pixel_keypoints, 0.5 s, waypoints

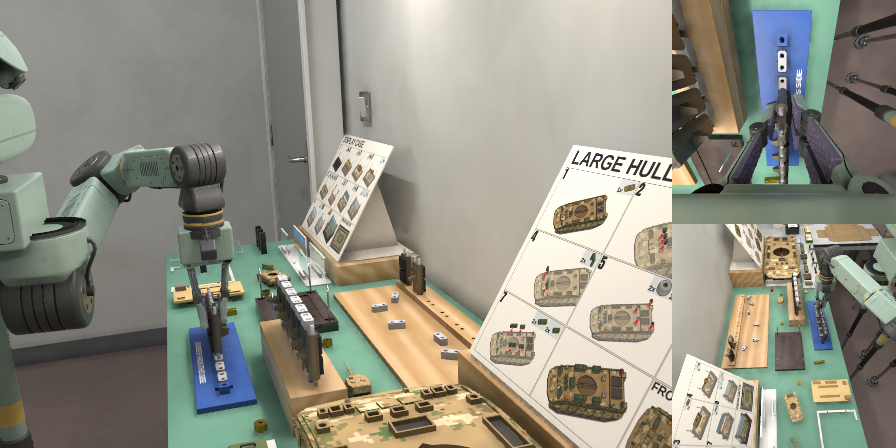R -203 147 1059, 5 97 22, -97 10 -23, 18. Base. Camera 1275, -6 -97 -22

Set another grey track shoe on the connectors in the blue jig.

R371532506383635503372637507 B500500500
